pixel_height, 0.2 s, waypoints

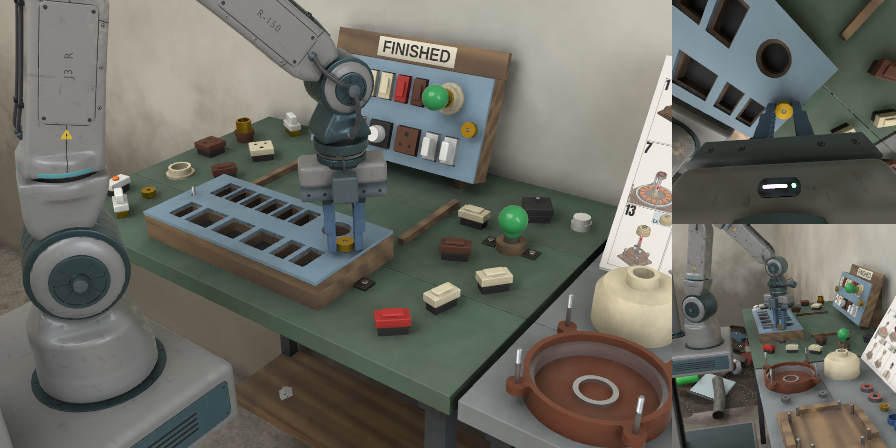R -8 503 902, 0 100 0, 100 0 9, 24. Camera 565, -2 47 88, 100 4 0

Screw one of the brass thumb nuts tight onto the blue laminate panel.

R345240061500558500488
